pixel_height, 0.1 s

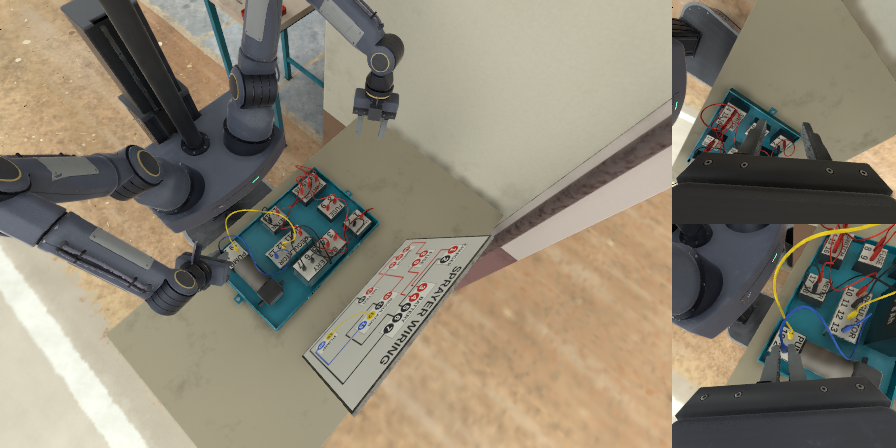R -251 825 240, 11 82 56, 98 0 -20, 10. L 135 750 580, -3 98 -21, 99 0 -13, 50. Base. Camera 946, 5 93 38, 100 -5 0

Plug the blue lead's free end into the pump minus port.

R222256099506503499490 L369132197 B500500500
